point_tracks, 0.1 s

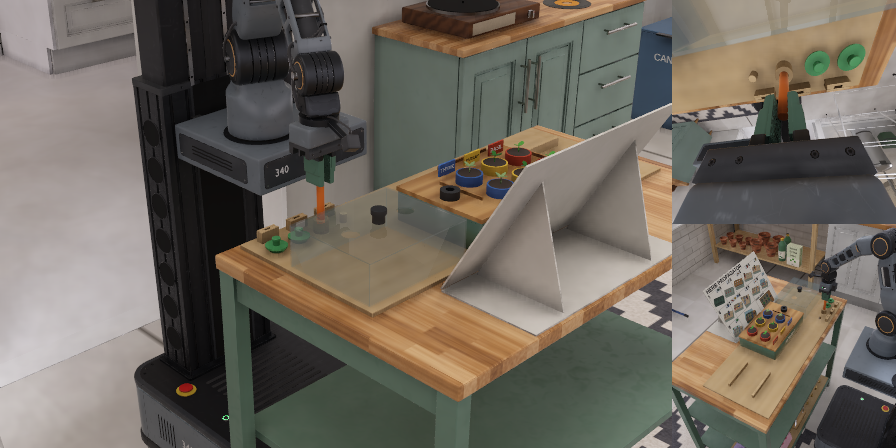R -28 -85 1827, 1 90 44, -73 31 -62, 13. Camera 833, -1 -90 -43
0: (317.9, 110.4, 1.775)
1: (325.7, 172.4, 1.837)
2: (312.1, 177.5, 1.817)

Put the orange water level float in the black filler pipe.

0: (322.0, 90.5, 1.759)
1: (326.9, 154.7, 1.817)
2: (318.5, 157.7, 1.805)
